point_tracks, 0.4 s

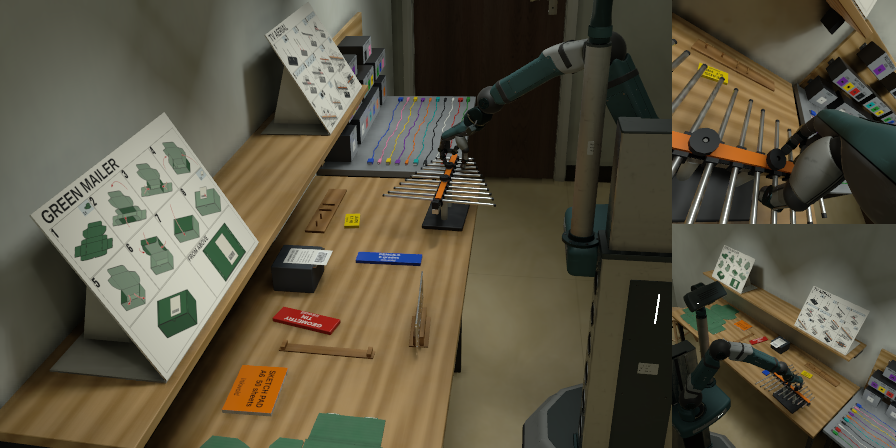R 350 -183 2222, 7 89 45, -73 -26 63, 31, tips 15 15 124, 15 79 125, 7 43 74. Base. Camera 1025, -7 -89 -45
0: (452.8, 123.0, 2.168)
1: (459.8, 163.2, 2.206)
2: (445.5, 159.5, 2.239)
3: (0.015, 0.015, 0.124)
4: (0.015, 0.079, 0.125)
5: (0.007, 0.043, 0.074)
base: (0.000, 0.000, 0.000)

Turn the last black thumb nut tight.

0: (462.6, 123.9, 2.155)
1: (469.3, 164.4, 2.193)
2: (455.2, 160.6, 2.226)
4: (0.016, 0.078, 0.125)
